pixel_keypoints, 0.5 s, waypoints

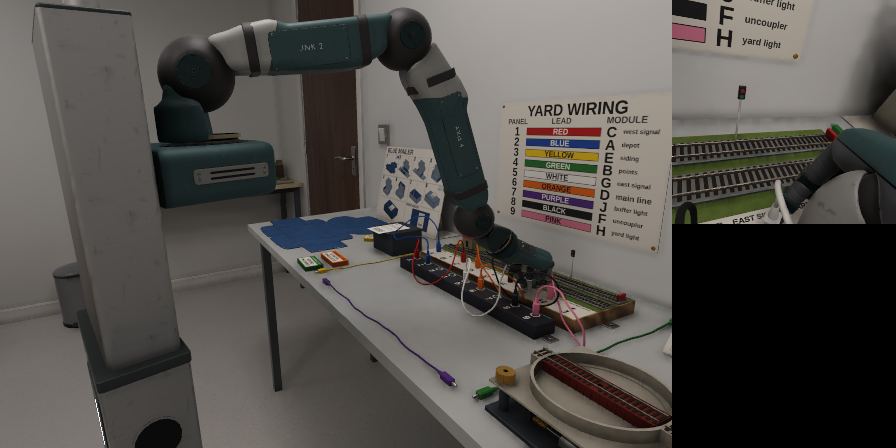R 426 131 925, 22 74 64, 95 -1 -32, 0, tips 16 37 124, 16 58 125, 7 45 63. Base. Camera 417, -4 -97 -24

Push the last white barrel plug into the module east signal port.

R695524492686582492696582492t499497500i499502500m500499509 B500500500
